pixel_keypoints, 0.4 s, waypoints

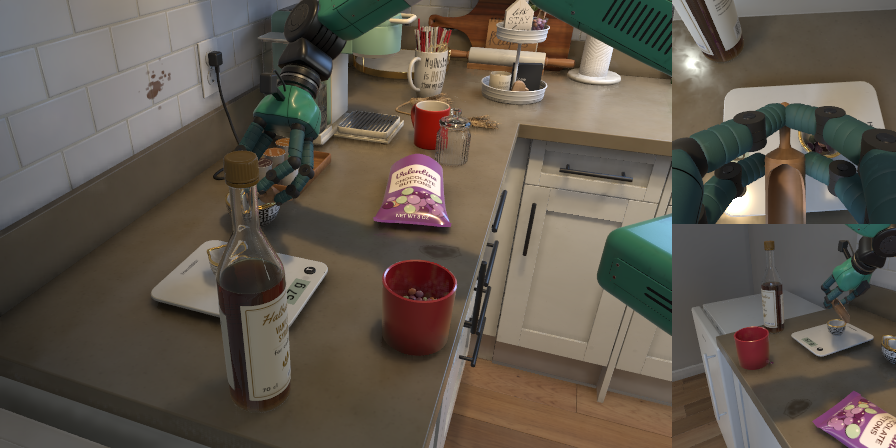R -100 -49 798, -28 94 -19, -92 -21 34, 0, tips 19 -4 144, 18 7 144, -18 18 146, -18 -17 146. Camera 1419, 0 -87 -49

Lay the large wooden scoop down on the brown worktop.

R474321496466446540455443539t500506497i500491496m500484494r500514494
